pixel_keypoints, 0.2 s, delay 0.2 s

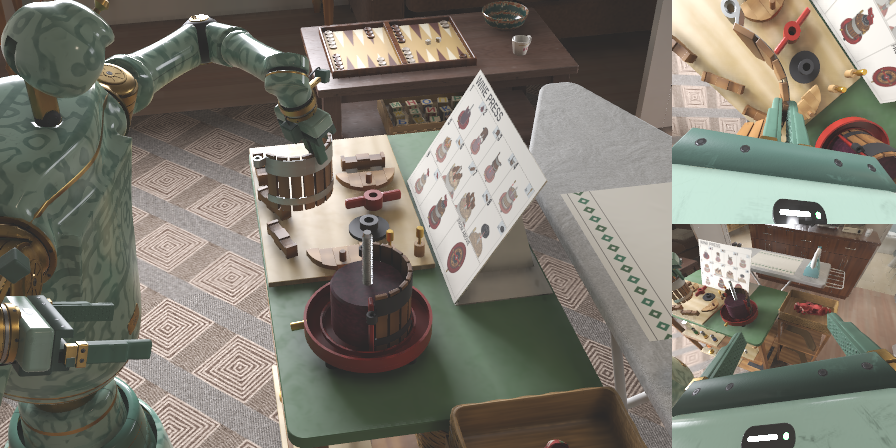R -245 120 1059, 83 4 56, 53 26 -81, 110. L -34 -132 1796, 25 63 74, 69 42 -59, 8. Base. Camera 1172, -3 -80 -60

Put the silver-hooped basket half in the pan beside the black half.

R178661500 L455333479479408476475400475
